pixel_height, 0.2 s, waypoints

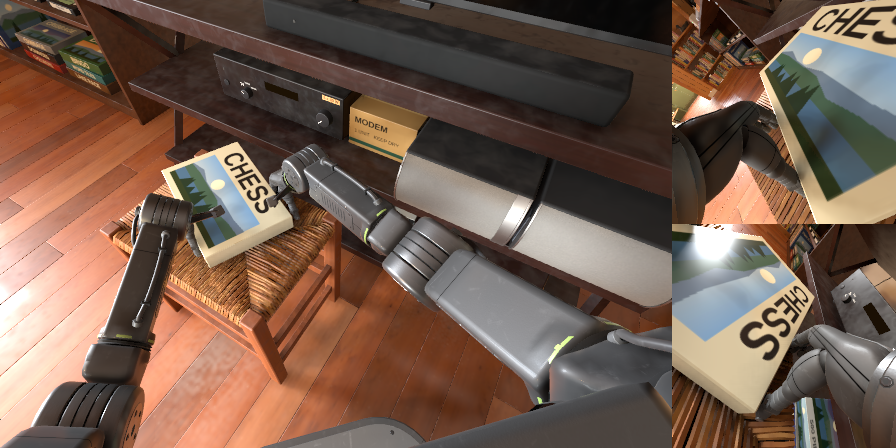R -118 615 531, 0 100 0, -59 0 81, 81, tips 13 -10 103, 15 89 104, 3 90 105, -11 90 102, -24 88 86. L -317 615 434, 0 100 0, 57 0 -82, 81, tips 12 10 103, 16 -89 104, 3 -90 105, -11 -90 102, -24 -88 86. Camera 916, 0 80 60, 100 0 0

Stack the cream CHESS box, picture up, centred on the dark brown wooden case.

R280203300500499500500i503500500 L193233301500500499500t501500500i502500500
